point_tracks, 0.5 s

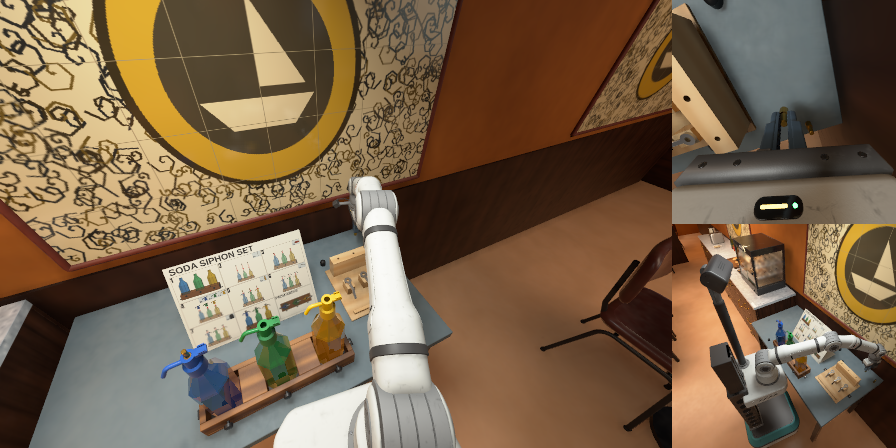R 87 21 1100, 0 75 66, -17 -65 74, 9. Base. Camera 1578, 0 -76 -65
0: (356.0, 206.3, 1.021)
1: (355.3, 230.0, 1.090)
2: (353.8, 225.6, 1.111)
base: (0.000, 0.000, 0.000)

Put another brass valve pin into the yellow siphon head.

0: (353.4, 201.7, 0.895)
1: (352.8, 228.7, 0.965)
2: (351.3, 224.2, 0.985)
